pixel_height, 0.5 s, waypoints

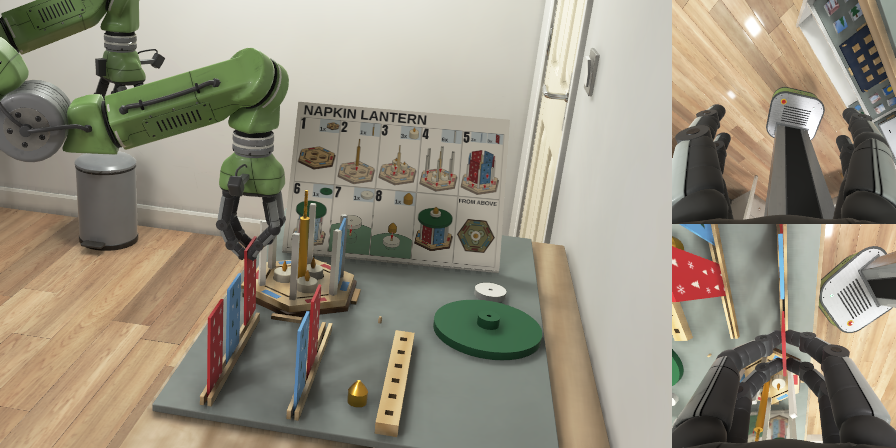R -97 495 1123, 0 100 0, -98 0 17, 0, tips 18 -7 146, 18 7 147, -18 8 146, -18 -7 146. L -385 436 1523, 0 100 0, 66 0 -75, 126, tips 18 74 147, 18 -74 147, -18 -74 147, -18 74 147. Base. Camera 657, 3 37 93, 100 -7 0

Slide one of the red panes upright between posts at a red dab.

R245211188500504501500t500514493i500479489m500482491r500519490 L122126221 B500500500
